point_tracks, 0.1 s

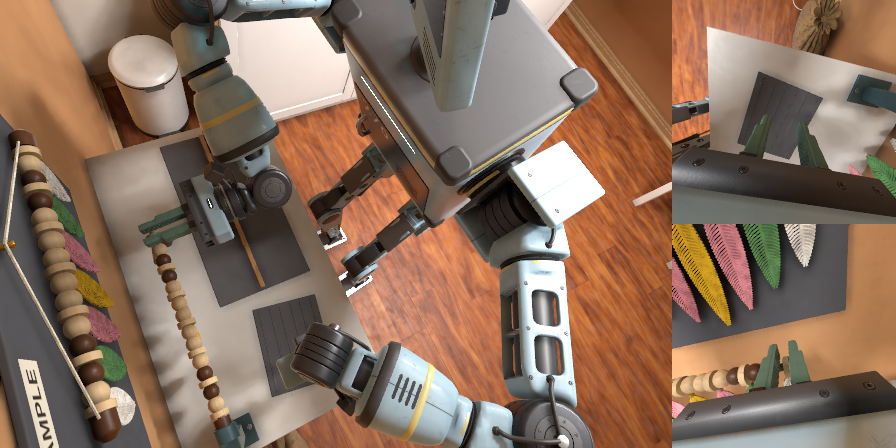R -302 17 681, -89 40 -22, -44 -86 25, 14. L -55 259 775, -17 36 92, -89 34 -30, 36. Base. Camera 919, 19 -36 -92
0: (219.5, 204.7, 0.707)
1: (152.7, 242.3, 0.677)
2: (145.8, 224.2, 0.685)
10: (313.4, 358.4, 0.665)
11: (291.4, 369.4, 0.767)
12: (318.8, 356.0, 0.784)
base: (0.000, 0.000, 0.000)

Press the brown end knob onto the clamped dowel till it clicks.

0: (222.8, 203.3, 0.709)
1: (157.0, 242.3, 0.678)
2: (148.8, 221.1, 0.688)
